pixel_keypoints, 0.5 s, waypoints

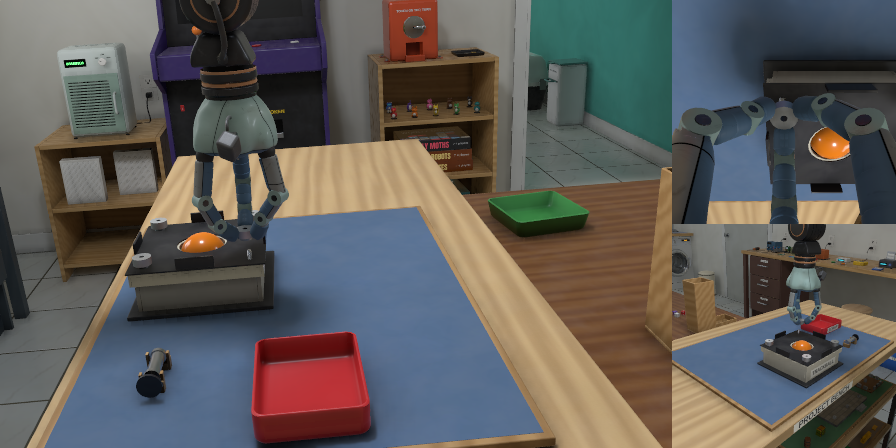R -104 1 810, 5 93 35, -90 -11 42, 16, tips 0 -16 147, 14 8 146, -13 8 146. Base. Camera 388, -6 -94 -35

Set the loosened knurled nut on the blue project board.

R386347435399516435398506442t500509496i491493495m509493494 B500500500
